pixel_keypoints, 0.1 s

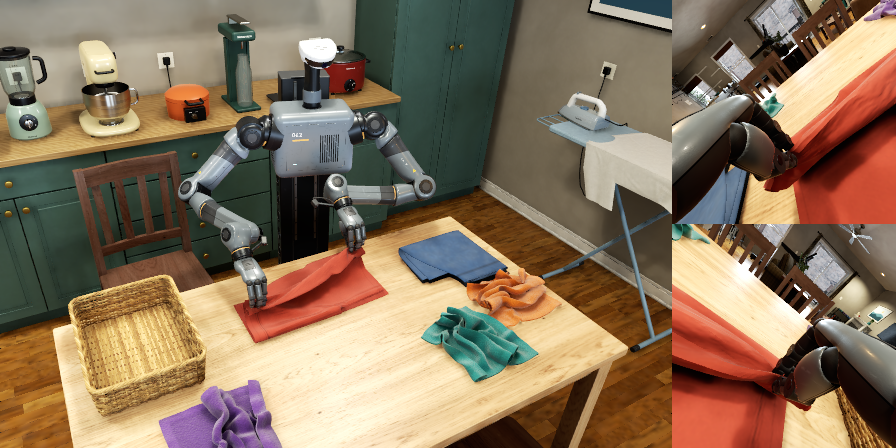R -228 234 1690, 10 96 28, 46 20 -87, 0, tips 16 35 124, 24 51 125, 6 53 126, -13 49 121. L 54 78 1892, 12 96 26, -46 -19 87, 0, tips 18 -36 124, 24 -52 125, 6 -51 124, -13 -48 121. Base. Camera 1915, 3 -85 -53

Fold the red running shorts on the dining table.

R417560510422615506423617510t506537482i498479489m500487492r500499500 L508488515510537513513539513t504465482i498523489m500509495r500500501 B500500500
